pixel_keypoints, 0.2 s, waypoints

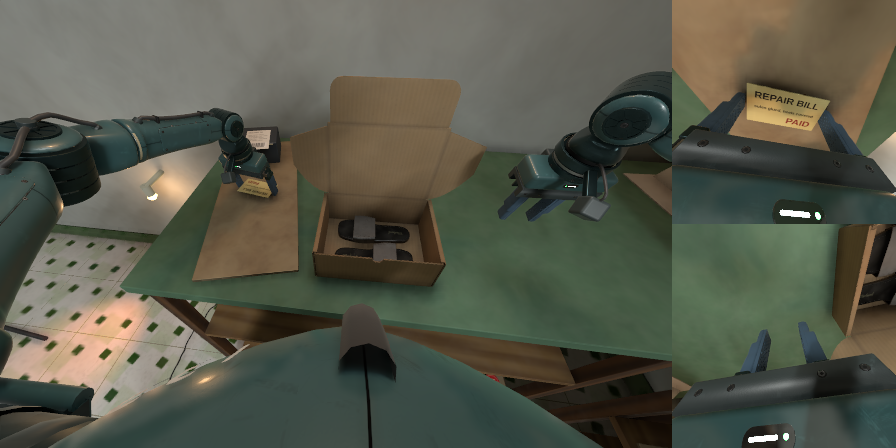R 336 -21 451, 2 50 86, -100 -7 7, 40. L -229 -108 713, 6 51 86, -95 -24 20, 103. Base. Head 5 48. Camera 484, 0 -67 -74

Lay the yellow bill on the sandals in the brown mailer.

R733413501 L405397499403437498438450501 B500500500
